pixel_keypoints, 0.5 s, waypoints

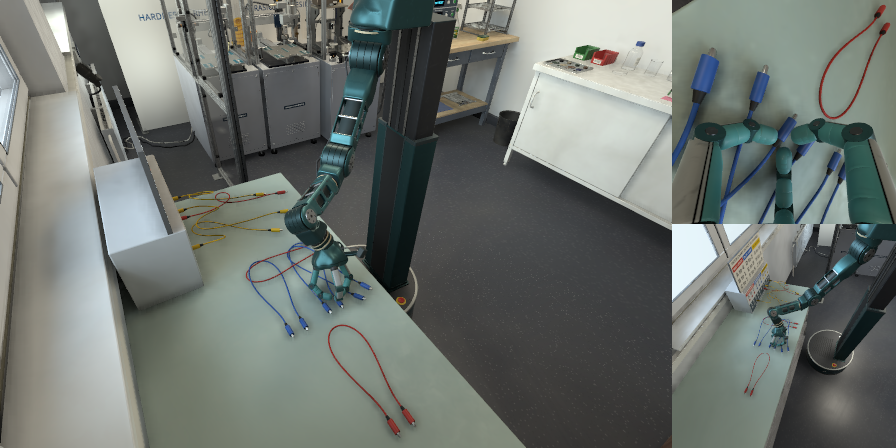R 1 203 975, 17 98 10, -70 19 -69, 19, tips 0 -17 136, 15 9 136, -16 9 136. Base. Camera 792, 2 -76 -64

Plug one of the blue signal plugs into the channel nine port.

R492549502502612496496616508t500507500i493497500m507496500 B500500500
